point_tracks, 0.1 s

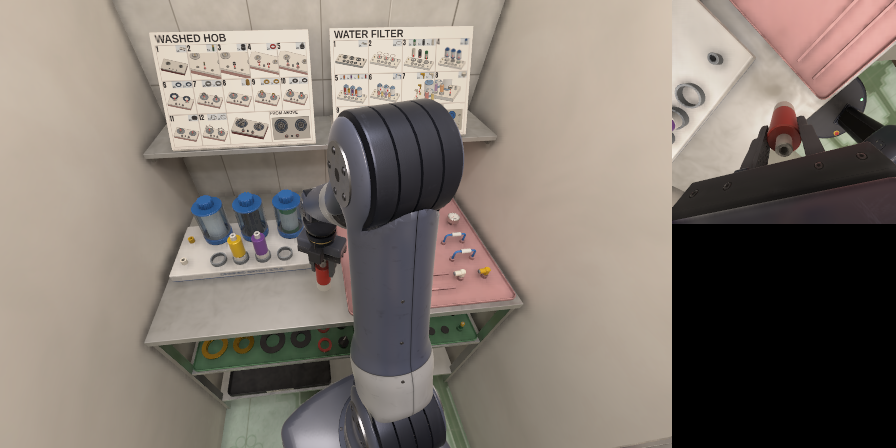R -34 119 719, 0 72 69, 93 26 -27, 39. Base. Camera 738, 0 -71 -70
0: (320.6, 236.8, 0.636)
1: (312.1, 264.7, 0.727)
2: (332.5, 271.4, 0.711)
base: (0.000, 0.000, 0.000)

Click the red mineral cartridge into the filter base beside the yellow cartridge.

0: (298.5, 233.0, 0.639)
1: (294.1, 262.1, 0.728)
2: (310.7, 267.6, 0.715)
